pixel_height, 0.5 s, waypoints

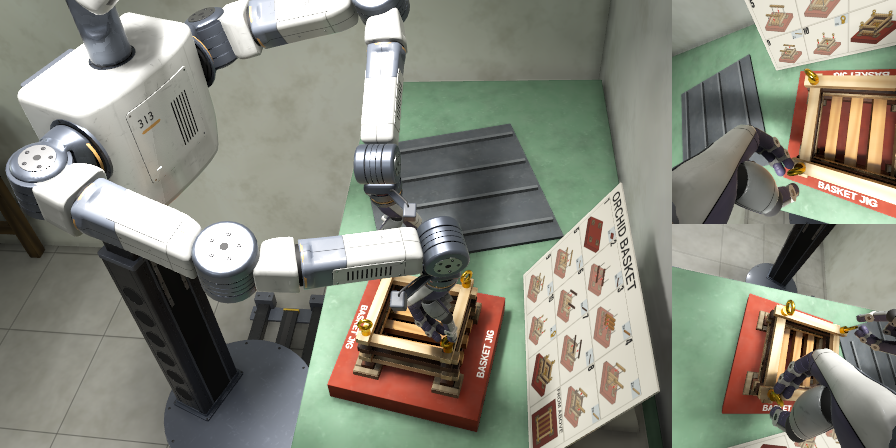R 63 1000 719, 38 88 -29, -60 47 65, 16, tips 15 31 124, 23 61 125, 7 63 125, -10 41 60, -21 40 54. L -24 1001 923, -45 88 -16, -78 -47 -41, 16, tips 15 -30 125, 23 -63 125, 6 -61 125, -10 -41 58, -22 -41 52. Base. Camera 1198, -9 70 71, 99 12 0

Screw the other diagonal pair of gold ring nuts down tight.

R447331207500367500502t500499501i500502501m500500501r500500503l500500503 L384249206500368501501t500500500i501500500m500497501r500500506l500500504
